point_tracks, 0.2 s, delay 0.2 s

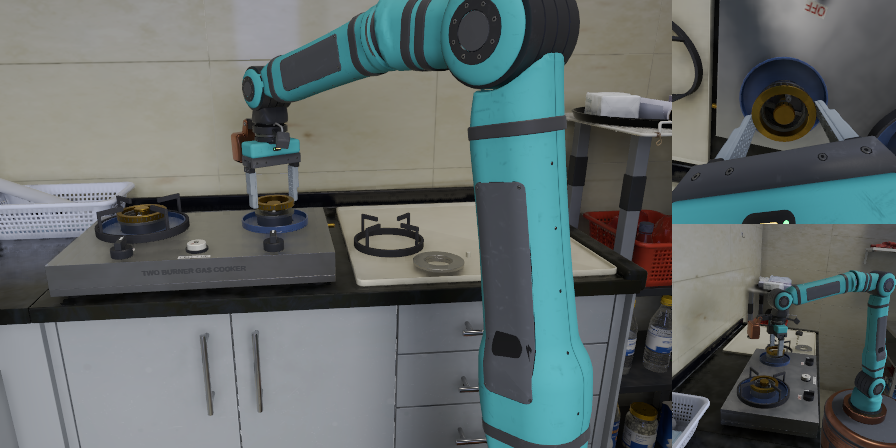R -130 -54 1093, 1 95 30, -81 19 -55, 83. Camera 402, -2 -95 -30
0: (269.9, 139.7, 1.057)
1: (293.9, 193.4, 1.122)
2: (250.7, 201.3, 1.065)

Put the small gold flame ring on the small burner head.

0: (270.1, 144.4, 1.060)
1: (292.0, 198.1, 1.122)
2: (253.4, 205.4, 1.071)
